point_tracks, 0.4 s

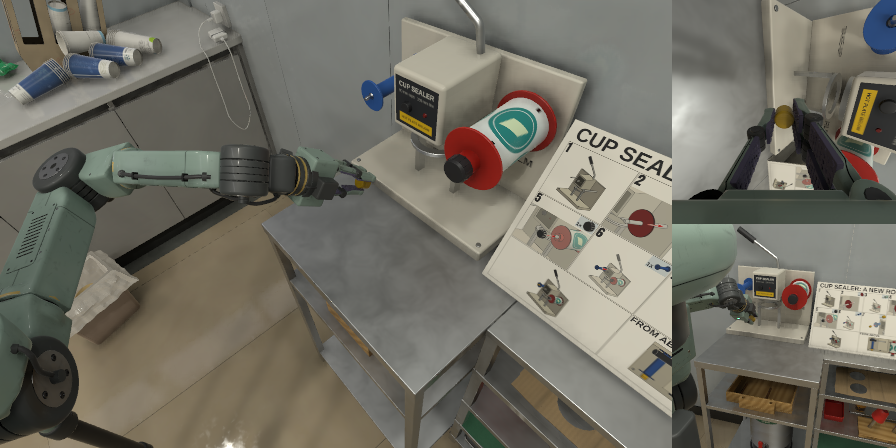R 41 -79 726, 69 -2 72, 39 -83 -39, 22. Base. Camera 1446, -13 -64 -75
0: (309.5, 176.4, 0.640)
1: (352.5, 190.5, 0.734)
2: (361.7, 170.8, 0.718)
base: (0.000, 0.000, 0.000)

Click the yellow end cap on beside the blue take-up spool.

0: (302.0, 156.9, 0.675)
1: (352.5, 153.2, 0.752)
2: (355.5, 138.2, 0.733)
